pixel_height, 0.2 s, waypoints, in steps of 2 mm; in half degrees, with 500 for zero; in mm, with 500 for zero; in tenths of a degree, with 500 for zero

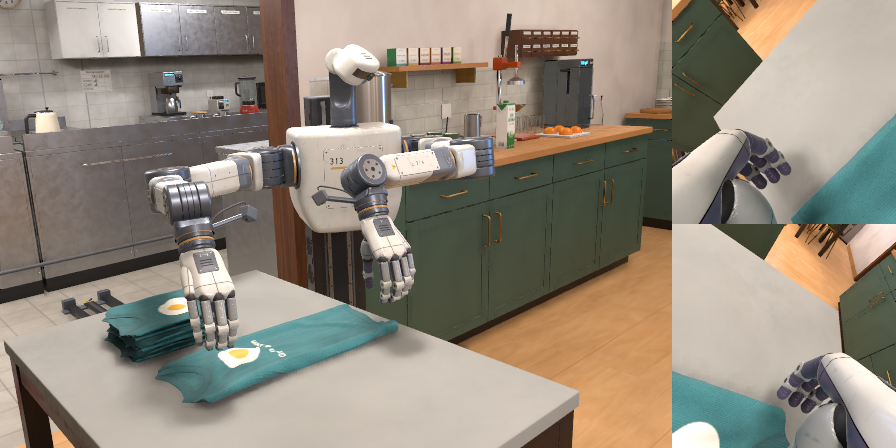R -208 413 963, -5 100 7, 45 8 -89, 51, tips 15 14 124, 21 79 125, 4 80 125, -12 80 122, -28 81 110. L 63 414 1137, -7 99 11, -43 -13 89, 50, tips 15 -14 125, 21 -79 125, 4 -79 125, -12 -80 121, -28 -81 109. Base. Camera 1313, -1 24 97, 100 4 0

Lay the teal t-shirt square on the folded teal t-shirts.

R225318454498516499501t500500500i500500500m500500500r500500500l500500500 L372286454496519500499t500500500i500499500m500500500r500500500l499500500 B500500500
